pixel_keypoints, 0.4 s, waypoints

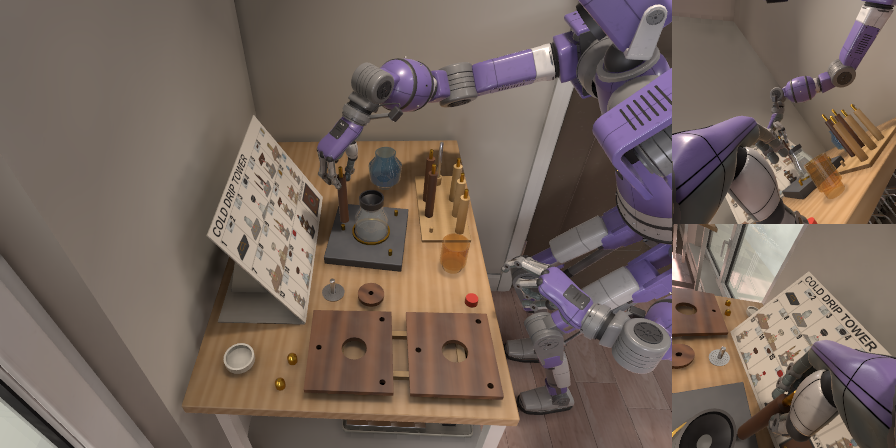R 10 -102 1058, 6 73 68, -83 42 -38, 16, tips 14 29 125, 24 59 126, 6 59 126, -10 41 63. L 363 121 918, -51 9 86, 48 86 19, 73, tips 15 -3 125, 24 -91 126, 6 -90 125, -10 -40 66. Base. Camera 827, -5 -73 -68

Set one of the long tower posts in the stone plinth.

R501368504508433501500438506t500505499i500497499m500500499r500500501 L738592500691621501670558499t500500500i500500500m500500500r500500500 B500500500
